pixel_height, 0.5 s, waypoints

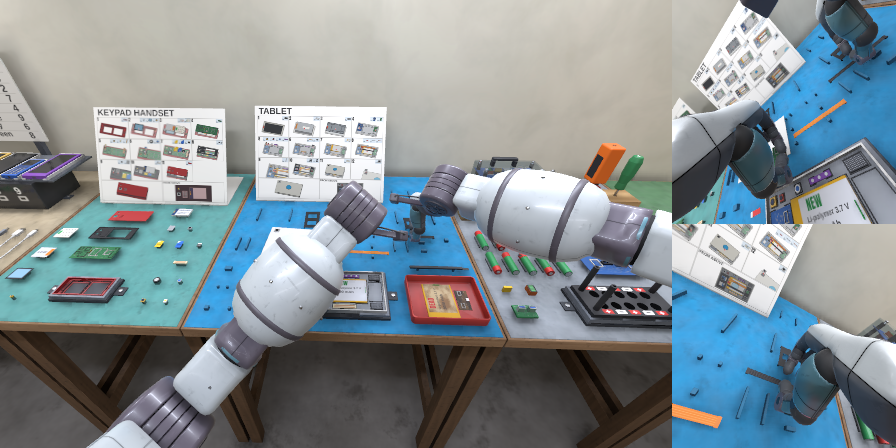R 217 540 671, -4 100 5, 19 -4 98, 3, tips 24 41 133, 27 75 135, 9 54 93. L -3 514 554, -23 97 4, 5 5 -100, 0, tips 24 -45 133, 28 -69 136, 9 -56 79. Base. Camera 555, 0 60 80, 100 0 0

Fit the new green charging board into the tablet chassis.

R412232015500499500499t500499500i499500500m500500500 L370277041500500490501t501494497i501506497m500500500 B500500500
